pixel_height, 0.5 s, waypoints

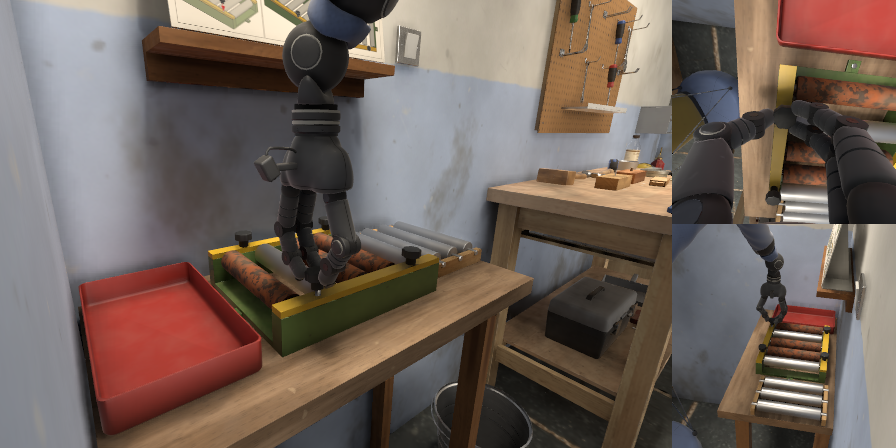R -23 189 445, 1 100 0, -65 0 76, 19, tips 0 -23 176, 15 18 177, -15 18 177. Base. Camera 298, 1 27 96, 100 -2 0

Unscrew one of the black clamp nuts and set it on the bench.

R321257125500527501485t500526489i500481492m500484494 B500500500
